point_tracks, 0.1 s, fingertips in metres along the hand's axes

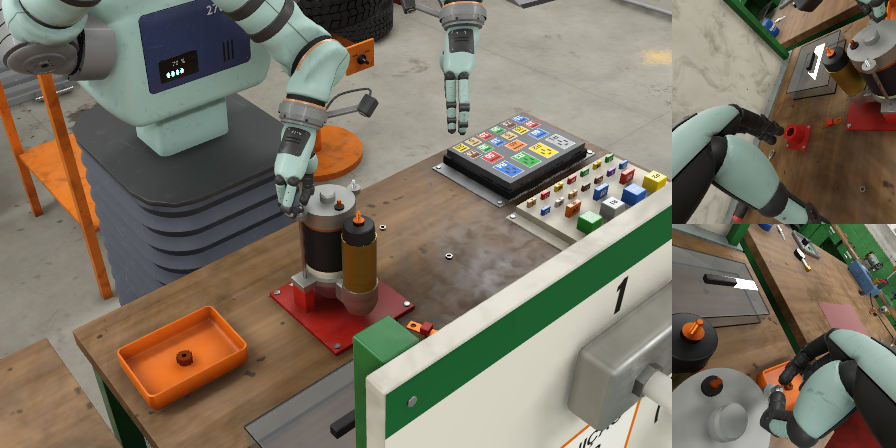R -50 -18 1049, 4 80 60, -41 56 -72, 5, tips 15 27 90, 15 50 92, 5 38 53. L 169 -166 1118, 3 80 60, 3 -60 80, 81, tips 13 10 103, 18 -89 104, 3 -90 105. Base. Camera 795, -3 -80 -60
0: (291.9, 132.8, 0.977)
1: (302.0, 204.8, 1.058)
2: (293.9, 214.6, 1.040)
3 thumb: (0.015, 0.027, 0.090)
4 index: (0.015, 0.050, 0.092)
5 middle: (0.005, 0.038, 0.053)
10: (456.6, 29.9, 1.046)
11: (448.4, 92.4, 1.158)
12: (454.9, 126.0, 1.078)
13 thumb: (0.013, 0.010, 0.103)
14 index: (0.018, -0.089, 0.104)
15 middle: (0.003, -0.090, 0.105)
base: (0.000, 0.000, 0.000)

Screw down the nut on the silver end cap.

0: (292.2, 132.4, 0.978)
1: (302.5, 203.8, 1.060)
2: (293.6, 214.7, 1.040)
3 thumb: (0.015, 0.025, 0.090)
4 index: (0.015, 0.053, 0.092)
5 middle: (0.005, 0.037, 0.059)
10: (456.9, 29.7, 1.047)
11: (448.6, 92.2, 1.159)
12: (455.1, 125.7, 1.079)
15 middle: (0.004, -0.090, 0.105)
